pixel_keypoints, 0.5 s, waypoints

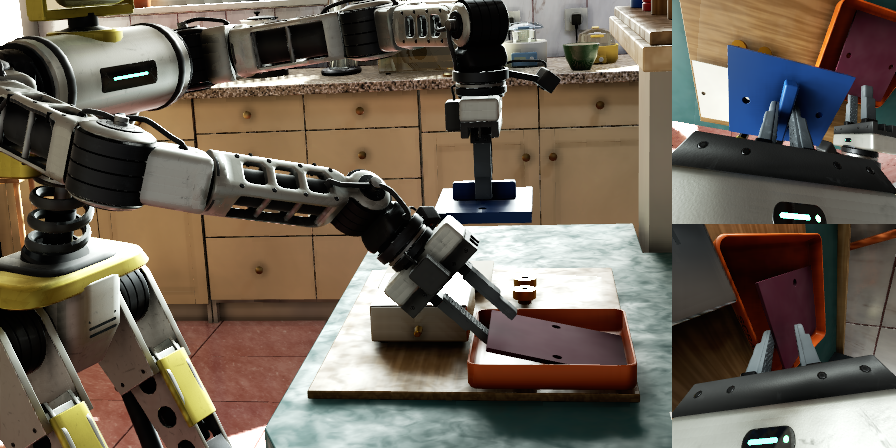R 183 112 1291, 76 65 1, 63 -72 -29, 30. L 189 -46 1433, 6 97 23, -18 23 -96, 16. Base. Camera 469, -6 -97 -22

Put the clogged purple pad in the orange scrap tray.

R564508498620638501651596501 L643303500645446505646440495 B500500500
